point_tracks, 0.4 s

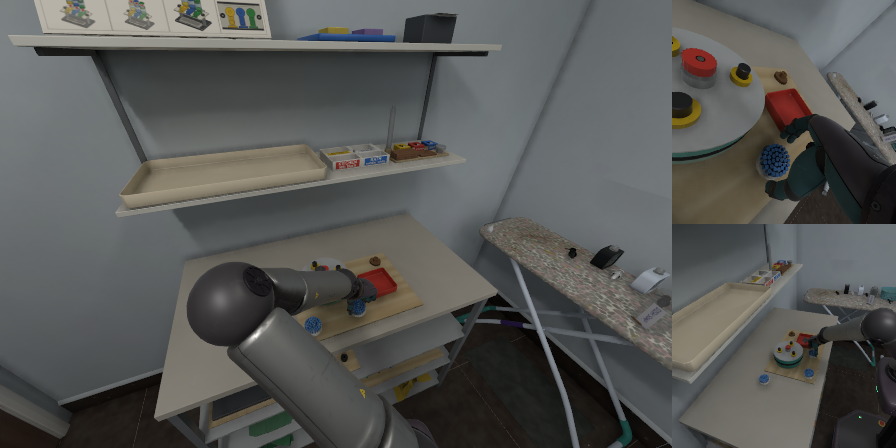R 74 264 818, 0 82 57, 60 -46 66, 68, tips 15 5 124, 23 88 126, 7 89 125, -10 40 66, -21 39 59. Base. Camera 741, 0 -82 -57
0: (358.8, 276.9, 0.749)
1: (349.5, 310.8, 0.789)
2: (363.8, 293.2, 0.847)
3: (0.015, 0.005, 0.124)
4: (0.023, 0.088, 0.126)
5: (0.007, 0.089, 0.125)
6: (-0.010, 0.040, 0.066)
7: (-0.021, 0.039, 0.059)
base: (0.000, 0.000, 0.000)

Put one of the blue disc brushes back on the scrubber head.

0: (358.5, 282.2, 0.762)
1: (349.4, 315.3, 0.802)
2: (363.4, 297.7, 0.860)
5: (0.007, 0.088, 0.125)
